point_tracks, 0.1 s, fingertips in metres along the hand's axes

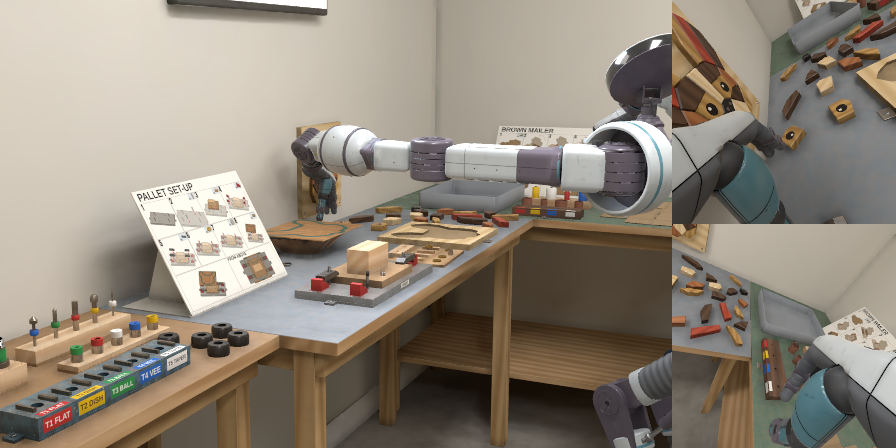R 876 -214 2945, 1 98 18, -57 -14 81, 14, tips 22 34 153, 23 82 155, 8 55 93. L -34 -36 2859, 0 98 18, -22 18 -96, 119, tips 21 14 152, 34 -130 154, 9 -130 154. Base. Camera 555, -1 -98 -18
0: (607.6, 119.6, 2.924)
1: (610.2, 157.3, 2.931)
2: (601.8, 156.5, 2.959)
3 thumb: (0.022, 0.034, 0.153)
4 index: (0.023, 0.082, 0.155)
5 middle: (0.008, 0.055, 0.093)
10: (324.0, 173.6, 2.837)
11: (319.0, 215.3, 2.792)
12: (329.1, 208.0, 2.926)
13 thumb: (0.021, 0.014, 0.152)
14 index: (0.034, -0.130, 0.154)
15 middle: (0.009, -0.130, 0.154)
base: (0.000, 0.000, 0.000)

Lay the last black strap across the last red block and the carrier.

0: (607.5, 119.6, 2.924)
1: (610.2, 157.3, 2.931)
2: (601.7, 156.5, 2.959)
4 index: (0.023, 0.082, 0.154)
5 middle: (0.008, 0.055, 0.092)
10: (323.8, 174.8, 2.837)
11: (318.9, 216.5, 2.792)
12: (328.9, 209.1, 2.925)
